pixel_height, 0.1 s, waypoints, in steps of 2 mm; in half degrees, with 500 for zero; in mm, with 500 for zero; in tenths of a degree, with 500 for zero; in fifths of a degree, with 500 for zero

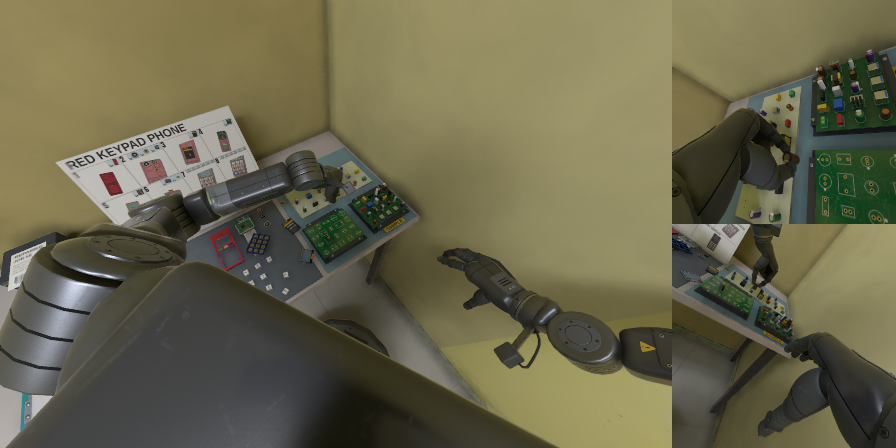R 278 519 167, -12 95 27, -37 -30 88, 96, tips 15 -12 123, 21 106 124, 4 106 125, -13 107 122, -28 104 102. L -11 549 449, 1 100 1, -44 1 -90, 5, tips 15 -32 124, 16 -59 125, 7 -45 63, -10 -42 56, -22 -41 51. Base. Head 26 57. Camera 1423, 0 85 53, 100 0 0

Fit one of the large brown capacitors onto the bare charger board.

R454280453499501499500 L333208430499500500496t501489496i502511496m500500500r500498499l500499499 B501500500 E499499
